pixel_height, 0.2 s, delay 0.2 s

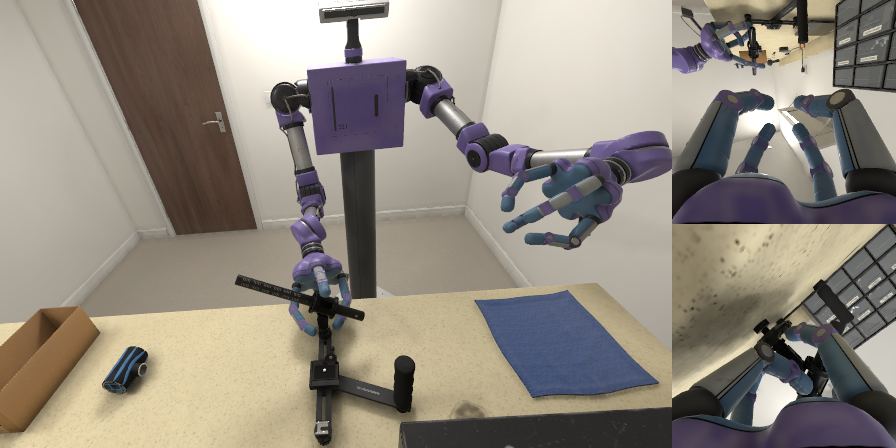R -62 554 457, 20 34 -92, 7 -94 -34, 87, tips 0 34 122, 17 0 179, 0 141 161, -37 0 179. L 312 310 461, -91 24 -33, 41 61 -67, 46, tips 0 33 179, 33 0 179, 0 -33 179, -33 0 179. Camera 600, -4 53 85, 100 8 0

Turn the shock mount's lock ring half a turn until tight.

R326323045500473500499t500501501i501500501m500500499r500500500 L521220290500500500501t500500500i500500500m500500500r500500500
